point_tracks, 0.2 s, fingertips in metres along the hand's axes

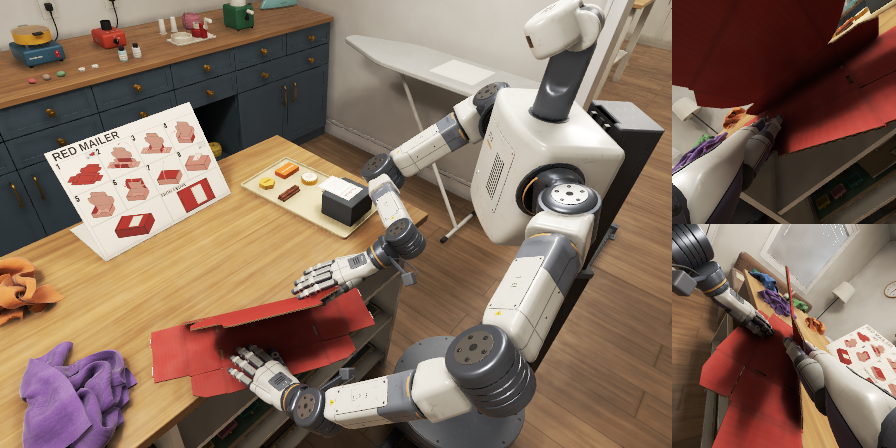R 3 183 1065, -30 77 56, -93 -9 -36, 31, tips 56 104 75, 28 146 94, 5 153 102, -17 145 98, -40 123 85. L -144 358 987, -30 55 78, 64 72 -27, 28, tips 52 -105 75, 26 -143 98, 5 -153 103, -18 -145 98, -40 -123 85. Base. Camera 1683, 5 -77 -63
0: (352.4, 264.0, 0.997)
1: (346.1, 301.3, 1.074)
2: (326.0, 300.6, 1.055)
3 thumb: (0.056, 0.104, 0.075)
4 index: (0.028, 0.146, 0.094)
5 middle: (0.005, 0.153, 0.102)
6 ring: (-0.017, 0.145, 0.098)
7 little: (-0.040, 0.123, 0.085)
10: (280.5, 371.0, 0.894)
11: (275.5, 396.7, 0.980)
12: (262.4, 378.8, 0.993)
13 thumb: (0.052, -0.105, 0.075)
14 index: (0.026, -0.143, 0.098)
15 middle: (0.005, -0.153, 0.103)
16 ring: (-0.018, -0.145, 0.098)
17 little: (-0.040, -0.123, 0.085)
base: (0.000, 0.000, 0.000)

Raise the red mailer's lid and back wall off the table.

0: (340.2, 240.2, 1.014)
1: (334.8, 278.7, 1.090)
2: (316.7, 280.0, 1.067)
3 thumb: (0.057, 0.104, 0.075)
4 index: (0.028, 0.140, 0.101)
10: (279.0, 371.2, 0.900)
11: (273.9, 395.6, 0.987)
12: (264.7, 383.5, 0.997)
13 thumb: (0.055, -0.105, 0.074)
14 index: (0.027, -0.141, 0.099)
15 middle: (0.002, -0.144, 0.112)
16 ring: (-0.018, -0.144, 0.098)
